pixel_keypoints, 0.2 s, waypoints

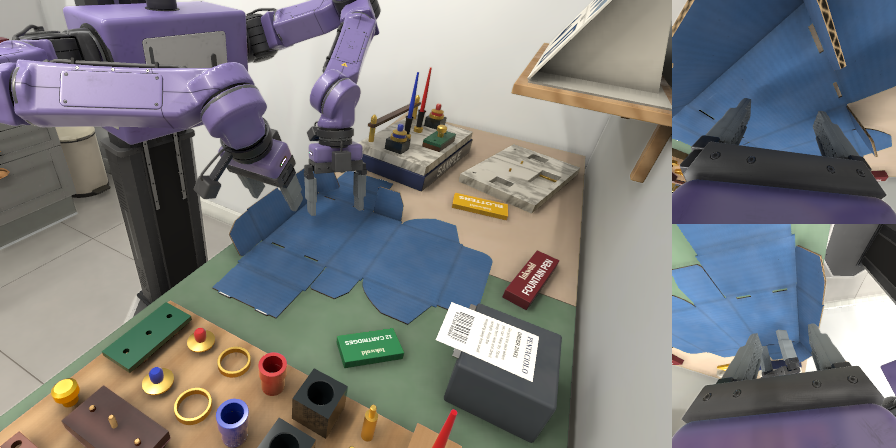R -101 -50 679, 16 49 86, -89 -30 33, 66. L -1 -37 812, 0 94 35, 95 -11 30, 88. Base. Camera 466, 8 -82 -57

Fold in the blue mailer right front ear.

R361358574394467522351443525 L496404526522487524472495525 B500500500
